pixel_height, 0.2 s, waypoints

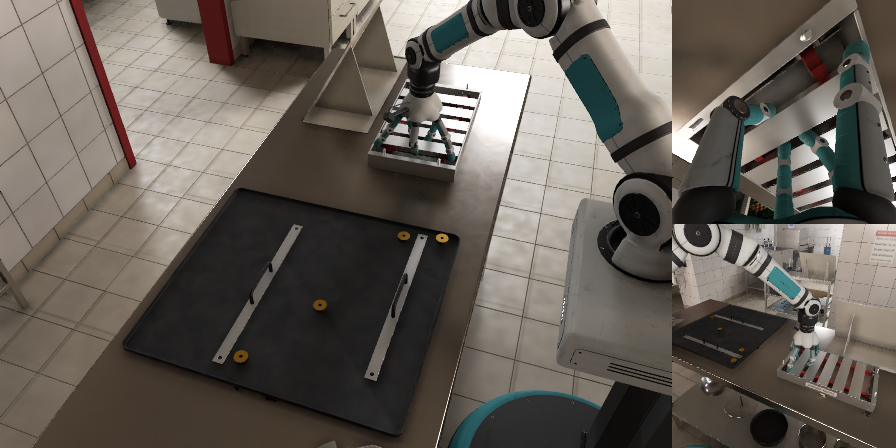R 172 889 1215, 0 100 1, 33 -1 94, 40, tips 0 -30 147, 97 -32 142, 16 22 146, -16 22 147, -90 -31 145. Base. Camera 933, -3 69 72, 100 4 0

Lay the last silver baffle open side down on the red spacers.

R418139052500500500499t500500500i501500500m500498500r500498500l499500500 B500500500
